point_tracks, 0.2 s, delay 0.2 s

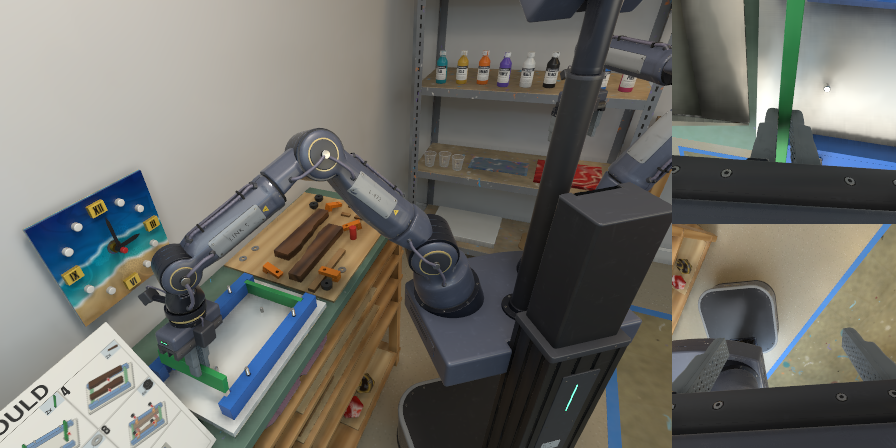R 660 -250 1096, 7 83 56, 98 -17 12, 110. L -262 273 753, 1 89 45, 46 -41 79, 11. Base. Camera 1591, -7 -83 -56
0: (582.8, 90.0, 1.029)
1: (549.6, 136.9, 1.088)
2: (591.6, 130.3, 1.104)
10: (187.3, 316.1, 0.699)
11: (204.5, 359.5, 0.766)
12: (192.7, 370.7, 0.741)
base: (0.000, 0.000, 0.000)

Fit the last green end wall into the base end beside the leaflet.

0: (582.8, 90.0, 1.029)
1: (549.7, 136.9, 1.088)
2: (591.6, 130.3, 1.104)
10: (188.5, 318.6, 0.702)
11: (203.6, 363.5, 0.765)
12: (196.0, 370.8, 0.749)
